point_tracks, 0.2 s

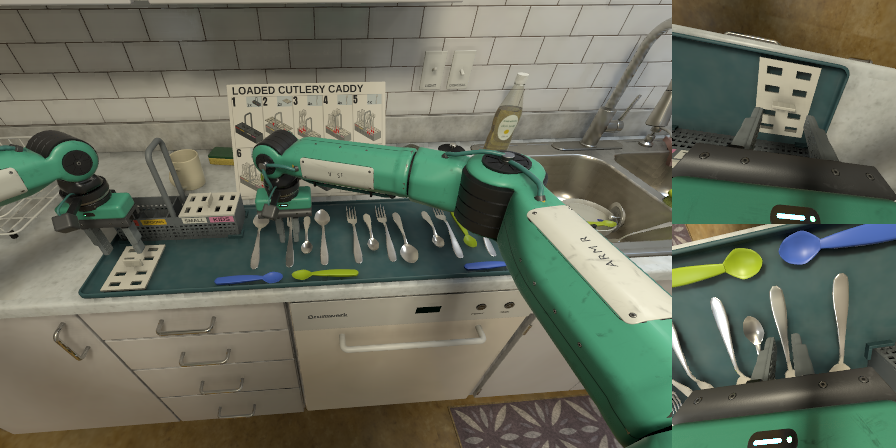R -107 27 713, 0 75 66, -100 5 -5, 20. L -436 47 637, 0 75 67, -100 4 -5, 54. Base. Head -3 41. Camera 1446, 0 -75 -66
0: (282.2, 192.0, 0.634)
1: (297.1, 234.2, 0.715)
2: (279.5, 235.2, 0.712)
10: (91.2, 199.4, 0.557)
11: (103.0, 246.9, 0.635)
12: (140.2, 245.2, 0.639)
base: (0.000, 0.000, 0.000)
head: (-0.057, 0.719)

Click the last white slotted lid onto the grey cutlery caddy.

0: (283.0, 198.2, 0.644)
1: (297.4, 239.1, 0.725)
2: (280.1, 240.1, 0.723)
10: (94.3, 204.1, 0.565)
11: (105.5, 250.6, 0.643)
12: (142.3, 248.9, 0.646)
